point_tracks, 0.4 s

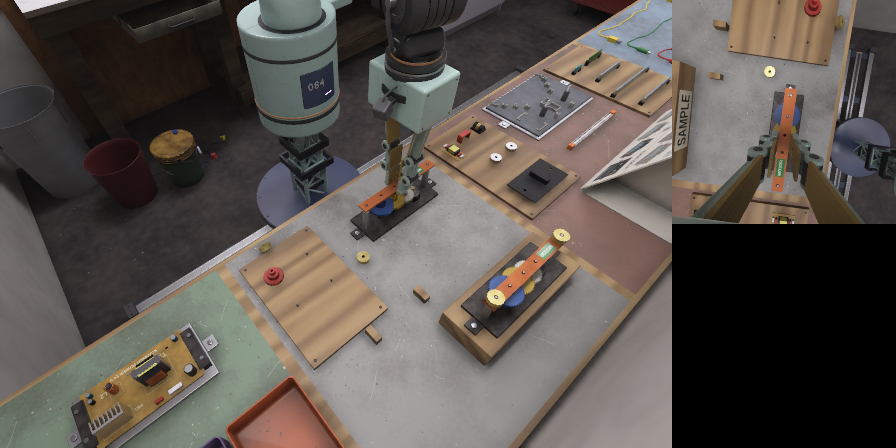R 127 -94 760, 4 61 79, -63 -60 49, 21. Camera 648, -4 -61 -79
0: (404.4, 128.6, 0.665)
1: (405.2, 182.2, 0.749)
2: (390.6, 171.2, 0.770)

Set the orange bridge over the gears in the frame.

0: (403.6, 134.7, 0.675)
1: (402.9, 185.7, 0.762)
2: (391.8, 177.1, 0.778)
